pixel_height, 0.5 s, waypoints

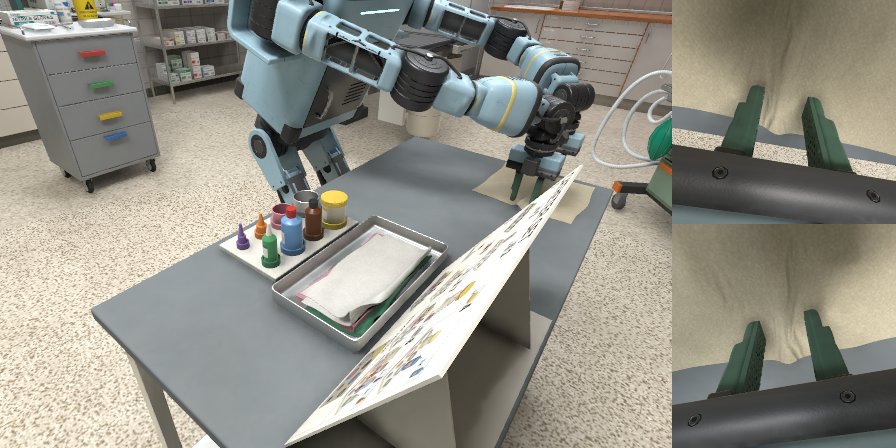R 472 459 852, -1 100 -1, 78 0 -63, 33. L 595 459 998, 0 100 1, -78 0 63, 33. Base. Camera 472, 1 54 84, 100 -3 0

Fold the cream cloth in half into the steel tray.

R522198011500500499499 L545173011500500500499 B500500500
